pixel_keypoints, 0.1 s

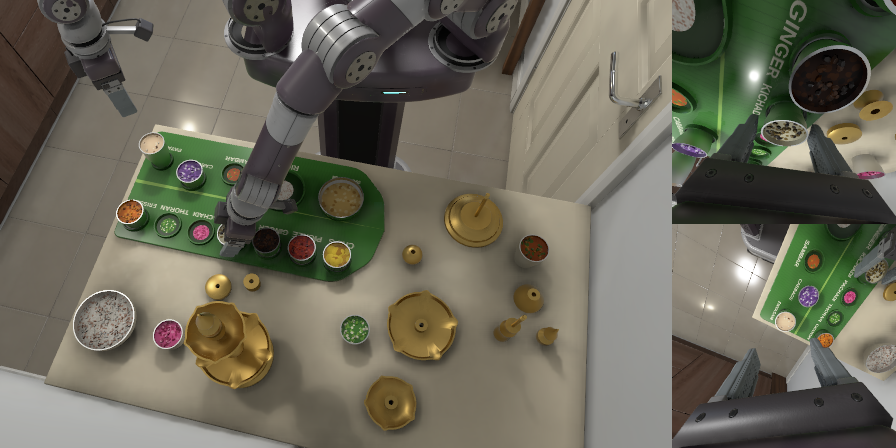R -392 -240 937, 0 40 92, 43 83 -36, 70. L -219 20 1050, -40 38 84, 4 92 -40, 70. Base. Camera 1007, -1 -40 -92

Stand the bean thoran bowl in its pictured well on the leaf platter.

R257233500279276500293331500 L410476472394544474396482475 B500500500
